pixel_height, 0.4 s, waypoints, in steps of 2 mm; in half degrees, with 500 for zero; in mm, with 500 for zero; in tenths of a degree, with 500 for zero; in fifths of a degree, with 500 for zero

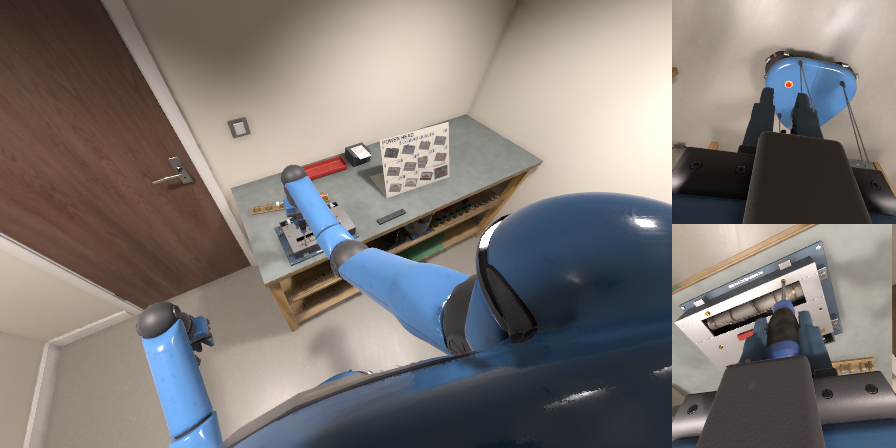R -127 713 563, 0 100 0, -96 0 -27, 30. L -378 759 160, 0 100 1, 89 0 45, 22. Base. Head -27 52. Camera 1763, 0 79 62, 100 0 0

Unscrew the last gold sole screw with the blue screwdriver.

R301222524500495500470 L203342502500500500500 B500500500
